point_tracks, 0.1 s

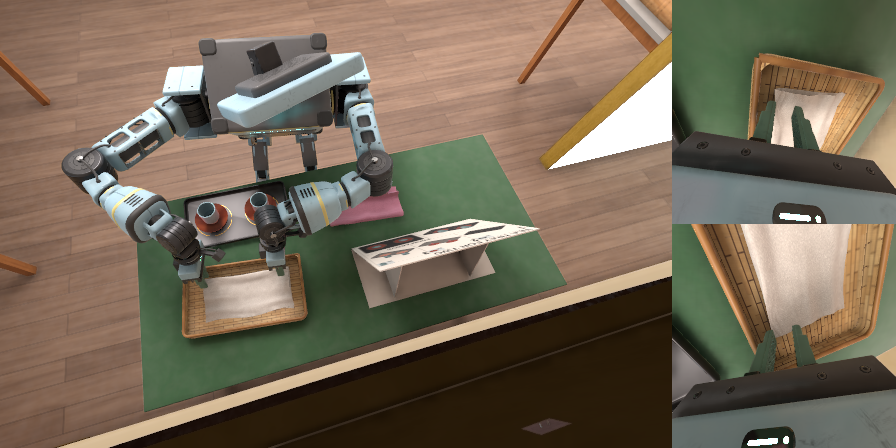R -391 165 960, 1 66 75, 16 74 -65, 24. L -169 133 985, 0 65 76, 15 75 -64, 24. Base. Camera 999, 4 -40 -91
0: (188.7, 255.2, 0.869)
1: (203.5, 272.5, 0.974)
2: (202.0, 285.3, 0.945)
10: (273.6, 242.9, 0.894)
11: (279.7, 272.9, 0.971)
12: (279.1, 260.9, 0.999)
base: (0.000, 0.000, 0.000)

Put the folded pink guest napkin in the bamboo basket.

0: (188.3, 248.0, 0.842)
1: (203.7, 264.8, 0.950)
2: (201.8, 280.9, 0.915)
10: (275.7, 236.4, 0.866)
11: (281.9, 269.1, 0.941)
12: (281.0, 253.9, 0.975)
